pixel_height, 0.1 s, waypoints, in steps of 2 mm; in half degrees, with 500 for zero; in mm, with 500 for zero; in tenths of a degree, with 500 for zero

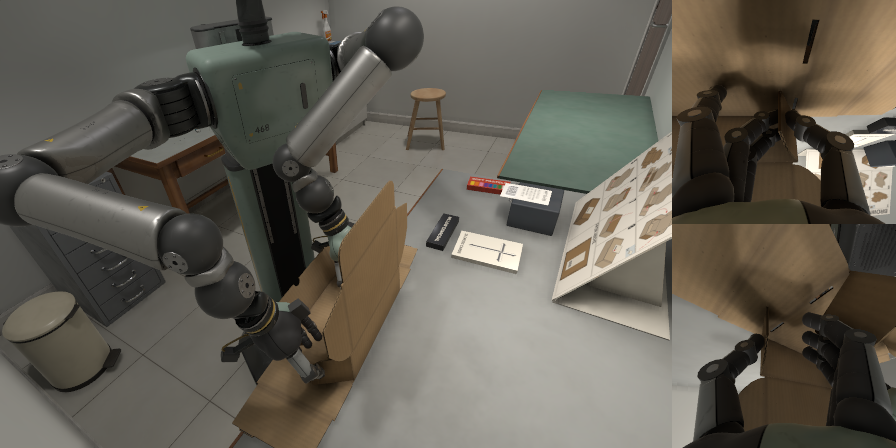R -92 549 384, 36 92 18, -37 -3 93, 44, tips 0 -32 145, 23 29 147, 0 29 147, -23 30 146. L 32 573 587, 46 87 -18, 48 -7 88, 0, tips 0 9 141, 23 -71 148, 0 -6 145, -23 2 144. Base. Camera 1388, -5 58 81, 100 9 0

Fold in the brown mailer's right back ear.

R314339417493500501499t500501500i500500500m500500500r500500500 L372281403503500499500t500485492i500498500m500514494r500507496 B500500500
